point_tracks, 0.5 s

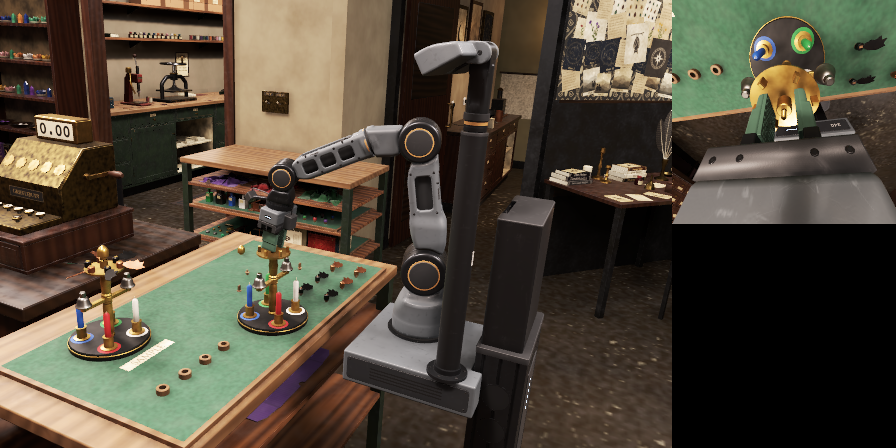R -162 50 1468, -19 91 37, 44 -25 86, 27. Base. Camera 731, 4 -95 -30
0: (279.6, 199.3, 1.424)
1: (267.2, 245.0, 1.448)
2: (277.0, 239.8, 1.489)
base: (0.000, 0.000, 0.000)

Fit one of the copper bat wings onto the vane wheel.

0: (293.4, 182.7, 1.442)
1: (280.8, 227.9, 1.469)
2: (293.9, 223.8, 1.507)
